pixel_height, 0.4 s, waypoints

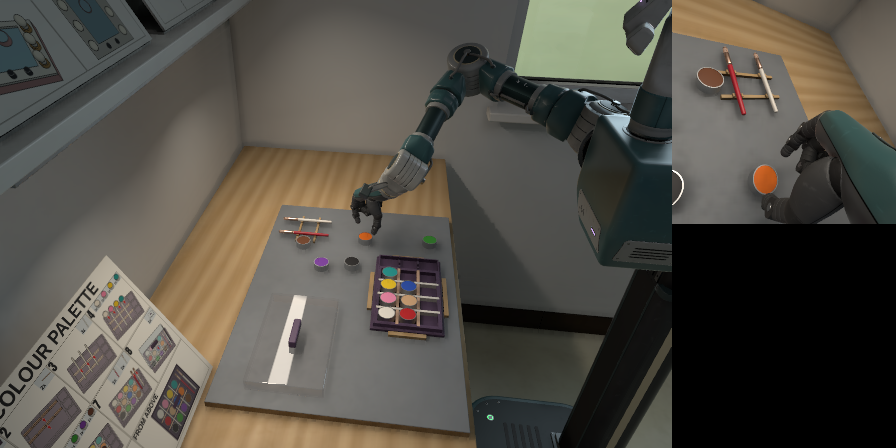R 83 728 1041, 0 100 0, -62 0 79, 29, tips 15 17 124, 15 77 125, 6 44 74, -10 41 66, -21 39 60. Base. Camera 798, 1 57 82, 100 -1 0

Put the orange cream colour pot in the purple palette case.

R364231046500500500499t500500500i500500500m500500500r500500500l500500500 B500500500
